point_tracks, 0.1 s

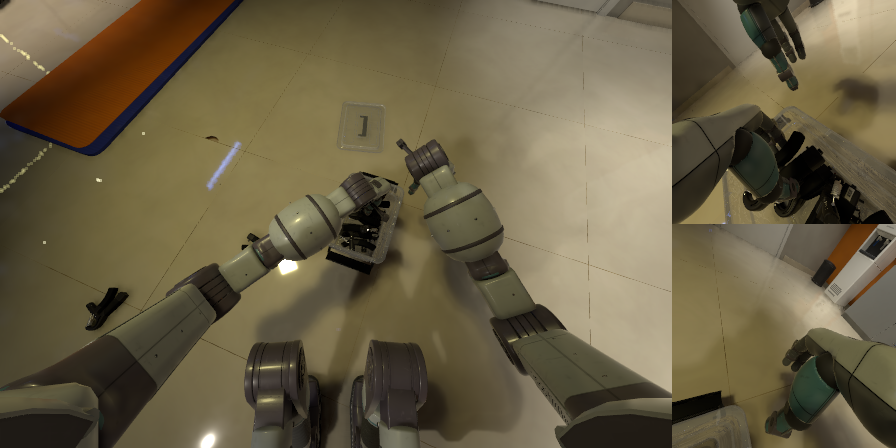R 317 -141 790, -1 36 93, 89 -42 17, 90, tips 21 2 153, 30 113 155, 6 113 155. L 143 -76 844, -1 37 93, -60 74 -30, 53, tips 22 -19 153, 30 -95 154, 6 -90 155. Base. Head 0 69. Camera 917, 0 -36 -93
0: (440.1, 162.3, 0.678)
1: (411.8, 189.2, 0.780)
2: (437.6, 177.1, 0.799)
3: (0.021, 0.002, 0.153)
4: (0.030, 0.113, 0.155)
5: (0.006, 0.113, 0.155)
10: (379.0, 186.0, 0.733)
11: (367.5, 209.8, 0.833)
12: (378.1, 196.0, 0.855)
13: (0.022, -0.019, 0.153)
14: (0.030, -0.095, 0.154)
15: (0.006, -0.090, 0.155)
base: (0.000, 0.000, 0.000)
head: (0.001, 1.199)

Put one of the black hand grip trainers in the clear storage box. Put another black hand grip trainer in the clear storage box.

0: (440.7, 162.1, 0.678)
1: (412.5, 189.0, 0.781)
2: (438.6, 176.9, 0.799)
10: (375.6, 193.2, 0.774)
11: (366.3, 213.5, 0.877)
12: (374.4, 202.8, 0.894)
13: (0.024, -0.045, 0.148)
14: (0.030, -0.078, 0.151)
15: (0.007, -0.080, 0.152)
head: (0.004, 1.198)
